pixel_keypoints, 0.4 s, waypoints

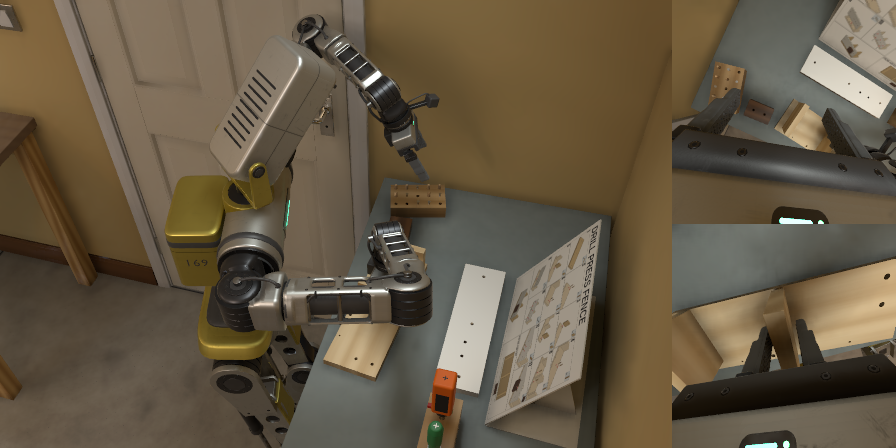R 122 169 1708, 5 69 72, -40 68 -62, 30. L 200 -150 1680, 47 61 63, -3 73 -69, 104. Base. Camera 1445, -5 -69 -73

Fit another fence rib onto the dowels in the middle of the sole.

R550543487554583488546606487 L563348500 B500500500
